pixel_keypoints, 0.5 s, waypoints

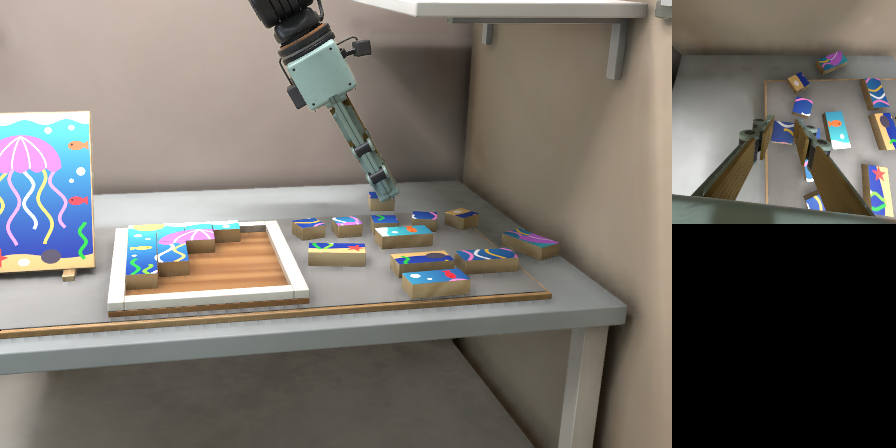R 75 -70 1335, 48 83 29, 3 32 -95, 38. Base. Camera 1164, 2 -95 -31

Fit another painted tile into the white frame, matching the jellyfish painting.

R477311478517411452503421462 B500500500
